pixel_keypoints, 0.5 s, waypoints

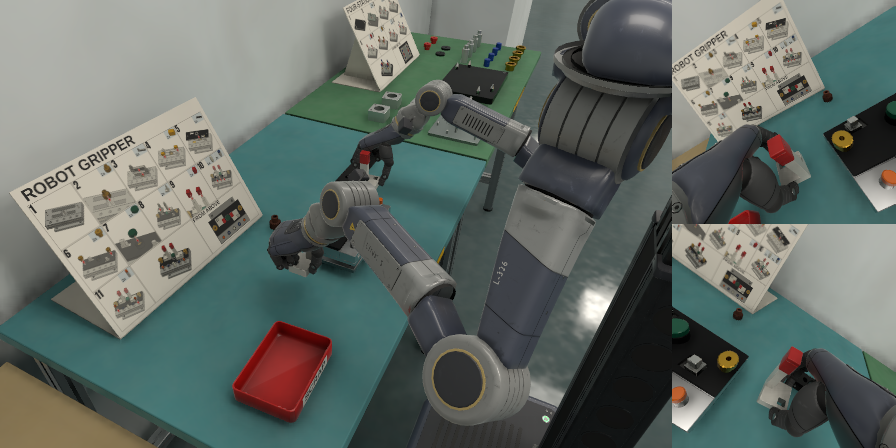R 83 -109 1162, -7 86 50, -92 -25 31, 33, tips 15 22 125, 23 69 126, 6 70 125, -10 41 59, -21 40 54. L -66 74 914, 5 70 71, 91 26 -33, 33, tips 15 -23 124, 24 -70 125, 7 -71 125, -10 -41 58, -21 -41 53. Base. Camera 701, 1 -79 -62

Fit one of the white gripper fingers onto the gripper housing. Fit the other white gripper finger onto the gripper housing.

R540318465542399469527393465t502525493i499487496m500488496r500501497l500502498 L473418518488496519470488514t502477493i499512497m499510497r499497497l500499498 B500500500
